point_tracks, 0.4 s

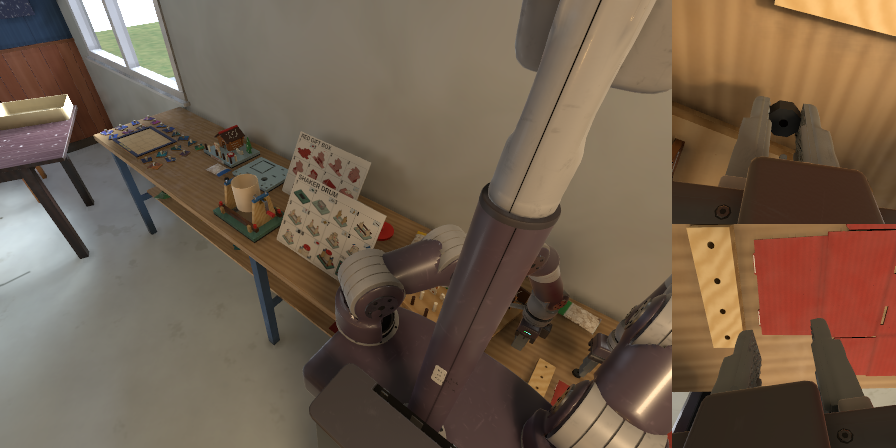R 641 373 849, -1 76 65, 86 34 -39, 40. L 541 347 1014, 0 76 65, -63 51 -59, 22. Base. Camera 993, 0 -76 -65
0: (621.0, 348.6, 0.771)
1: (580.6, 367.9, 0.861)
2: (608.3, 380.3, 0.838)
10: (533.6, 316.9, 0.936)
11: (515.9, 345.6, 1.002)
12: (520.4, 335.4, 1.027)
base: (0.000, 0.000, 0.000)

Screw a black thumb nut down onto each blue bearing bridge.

0: (613.1, 337.0, 0.856)
1: (575.5, 356.7, 0.943)
2: (603.7, 365.3, 0.925)
10: (531.0, 308.6, 0.928)
11: (514.3, 335.4, 1.000)
12: (516.5, 330.6, 1.012)
